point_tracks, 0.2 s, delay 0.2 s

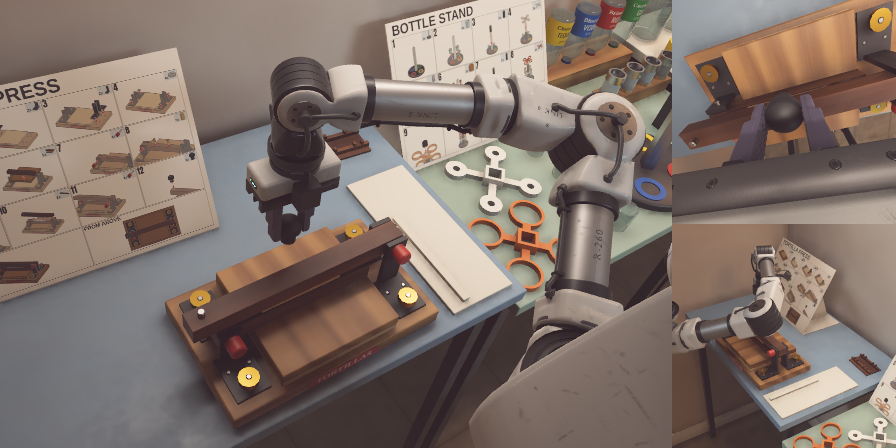R -64 3 903, -11 66 75, 86 -32 41, 34. Base. Camera 1666, 12 -66 -74
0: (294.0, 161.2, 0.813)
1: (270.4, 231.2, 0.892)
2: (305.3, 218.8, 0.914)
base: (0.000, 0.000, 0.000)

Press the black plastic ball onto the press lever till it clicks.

0: (221.4, 209.9, 0.748)
1: (206.2, 279.6, 0.828)
2: (238.4, 267.5, 0.846)
